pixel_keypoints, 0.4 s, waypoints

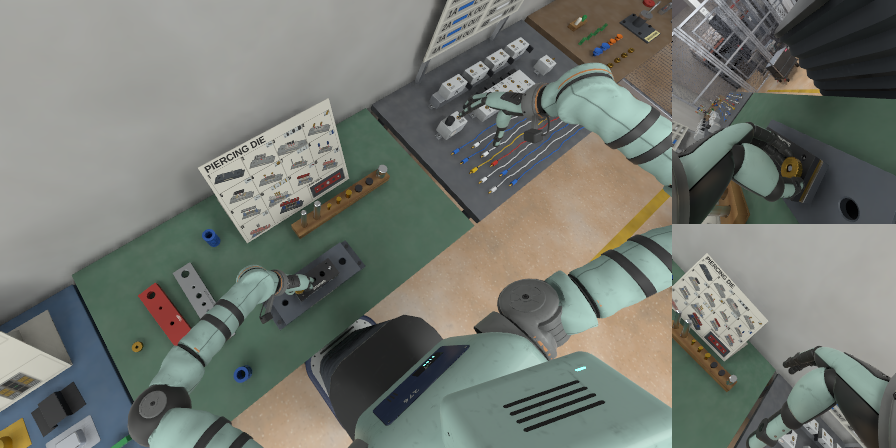R 317 -213 689, -8 36 93, -61 -76 24, 81, tips 13 -10 103, 20 89 104, 5 90 105. L -106 186 898, -9 36 93, -94 27 -19, 24, tips 13 -21 105, 20 -58 105, 5 -57 105. Base. Camera 1844, 8 -36 -93

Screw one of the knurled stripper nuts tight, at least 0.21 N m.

R675291502659378501626331502t500500500i500500500m500500500 L461583501458597503468594498t501494499i500500500m500503500 B500500500
